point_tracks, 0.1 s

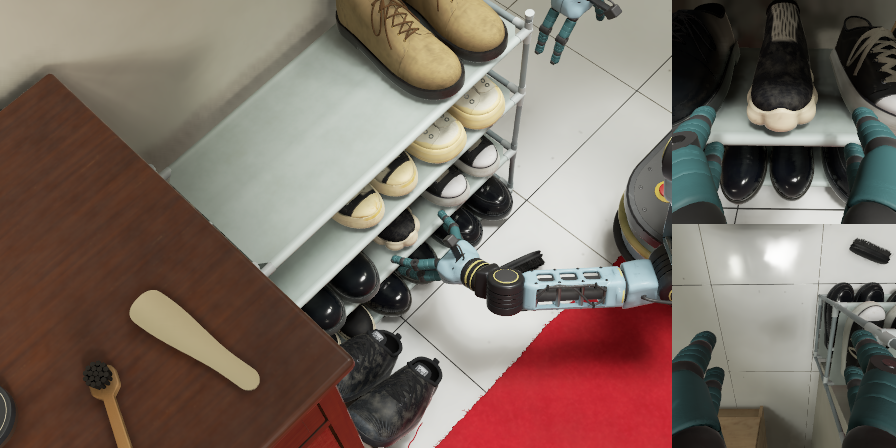R 441 -363 1621, 14 45 88, -71 66 -23, 112, tips 19 -66 131, 19 66 131, -19 66 131, -19 -66 131. L 173 39 1702, -59 -38 71, 71 -67 24, 112, tips 19 66 131, 19 -66 131, -19 -66 132, -19 66 131. Camera 1769, -13 -45 -88
0: (576.3, -14.1, 1.515)
1: (591.7, 9.0, 1.636)
2: (546.4, 51.8, 1.606)
3: (0.019, -0.066, 0.131)
4: (0.019, 0.066, 0.131)
5: (-0.019, 0.066, 0.131)
6: (-0.019, -0.066, 0.131)
10: (465.0, 267.6, 1.617)
11: (445.1, 220.4, 1.718)
12: (399.7, 265.1, 1.687)
13: (0.019, 0.066, 0.131)
14: (0.019, -0.066, 0.131)
15: (-0.019, -0.066, 0.132)
16: (-0.019, 0.066, 0.131)

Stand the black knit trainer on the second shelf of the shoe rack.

0: (576.3, -14.1, 1.515)
1: (591.6, 9.1, 1.636)
2: (546.3, 51.8, 1.606)
10: (489.1, 285.8, 1.584)
11: (467.6, 236.4, 1.685)
12: (421.4, 282.1, 1.654)
13: (0.018, 0.067, 0.131)
14: (0.019, -0.067, 0.131)
